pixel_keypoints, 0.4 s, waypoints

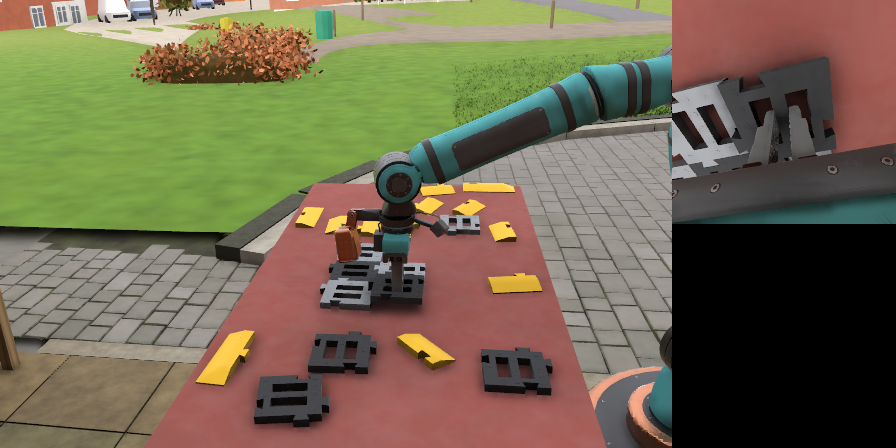R 123 122 1243, 4 93 37, -17 37 -91, 13. Base. Camera 1407, -4 -93 -37

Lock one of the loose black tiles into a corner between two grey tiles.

R560506501561586496560592506 B500500500
